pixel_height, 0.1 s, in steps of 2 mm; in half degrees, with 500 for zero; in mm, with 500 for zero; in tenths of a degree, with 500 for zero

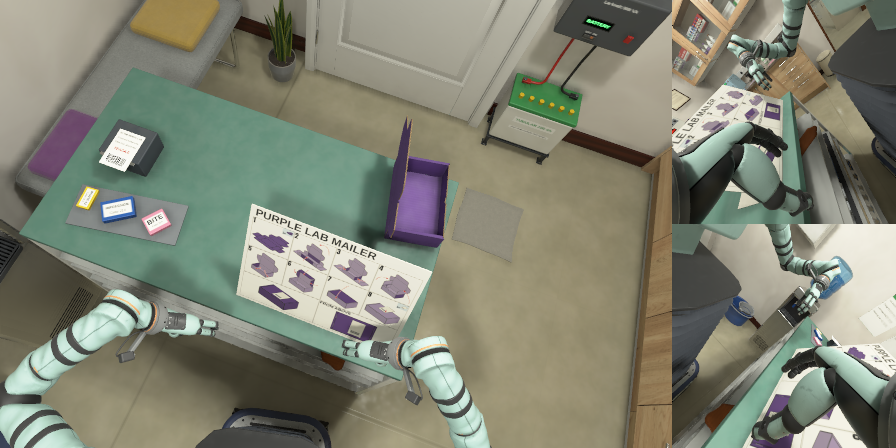R 147 1085 125, -6 100 2, -95 -6 30, 69, tips 12 -2 104, 17 80 105, 3 80 105. L -230 1088 174, 8 100 0, -100 8 -5, 59, tips 13 -3 104, 18 -75 106, 3 -75 105. Base. Camera 2101, 7 92 38, 100 -8 0

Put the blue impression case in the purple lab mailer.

R363356508500500500501t500500500i500500500m500500500 L195331506500500500501t500501500i500500500m500500500 B512547471
